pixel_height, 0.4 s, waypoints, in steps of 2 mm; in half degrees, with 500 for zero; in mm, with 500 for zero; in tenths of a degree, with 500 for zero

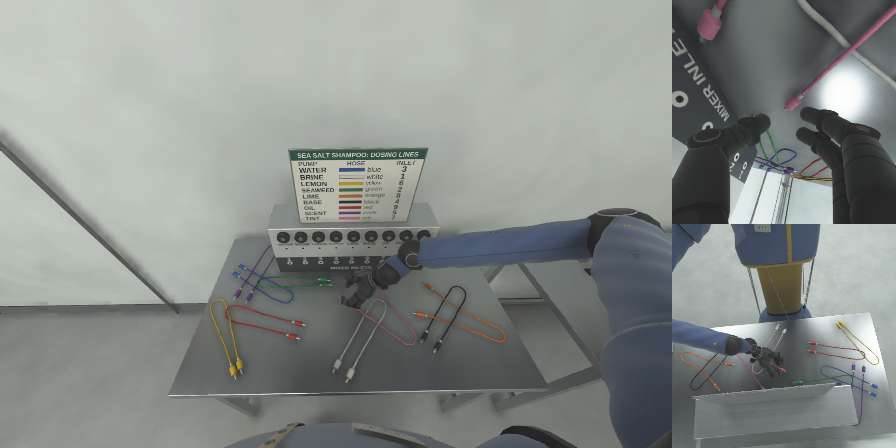R 46 821 474, -46 86 24, -12 21 -97, 36, tips 0 -29 177, 15 30 178, -15 28 178. Base. Camera 1749, 0 68 73, 100 0 0

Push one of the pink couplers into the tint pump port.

R348290469500500500499t500500500i500498500m500500500 B500500500
